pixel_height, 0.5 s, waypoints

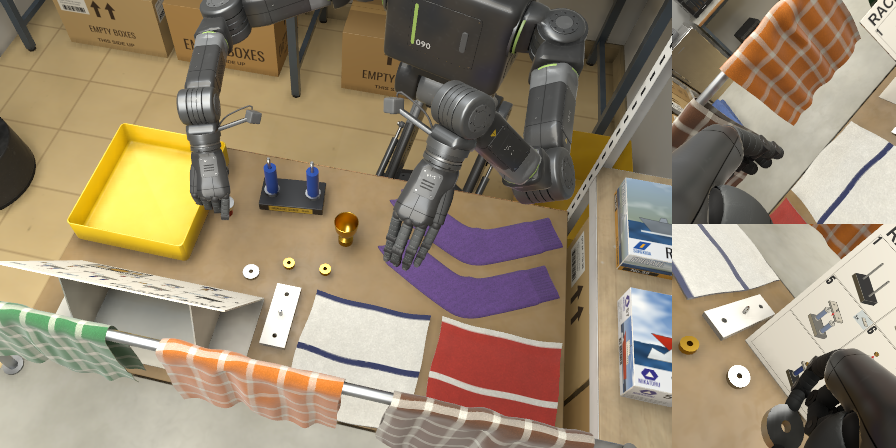R -224 1045 710, 0 100 0, 16 0 -99, 17, tips 17 24 106, 17 69 108, 6 45 64, -10 42 58, -22 41 52. L 126 832 521, 0 100 0, 50 0 87, 96, tips 15 12 123, 21 -106 124, 4 -106 125, -13 -107 122, -28 -104 102. Base. Camera 1173, 1 84 54, 100 -1 0

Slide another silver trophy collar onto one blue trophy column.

R244174163500478500485t499502499i501495498m500500500r500500500l501499501 L406229342
